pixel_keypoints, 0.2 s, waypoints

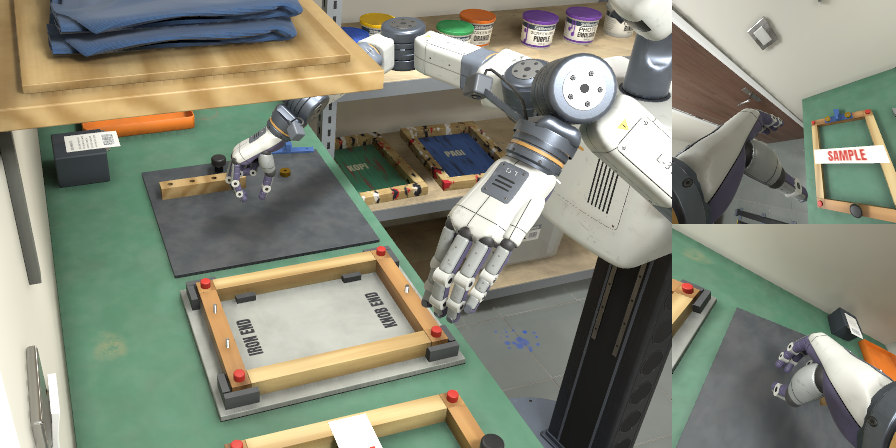R -166 -61 1570, -2 87 50, -100 1 -6, 21, tips 15 28 125, 24 65 126, 6 65 125, -10 40 66, -21 39 60. L 143 58 848, -5 83 56, 72 -36 60, 96, tips 15 12 123, 21 -106 124, 4 -106 125, -13 -107 122, -28 -104 102. Base. Camera 924, 5 -83 -56

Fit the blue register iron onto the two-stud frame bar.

R422351537435432536412432535t500499500i500501500m500500500r500500500l500500500 L648436500 B500500500
